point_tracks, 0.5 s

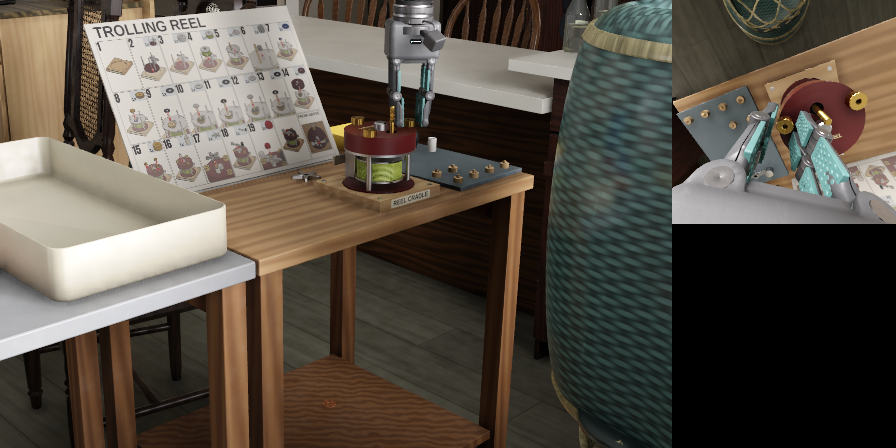R 119 -180 1572, -1 95 32, -99 3 -12, 27. Camera 473, 1 -95 -33
0: (411.3, 36.4, 1.533)
1: (422.9, 111.2, 1.575)
2: (394.4, 111.7, 1.569)

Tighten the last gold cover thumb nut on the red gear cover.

0: (410.8, 36.7, 1.533)
1: (414.0, 110.6, 1.581)
2: (402.7, 113.1, 1.562)
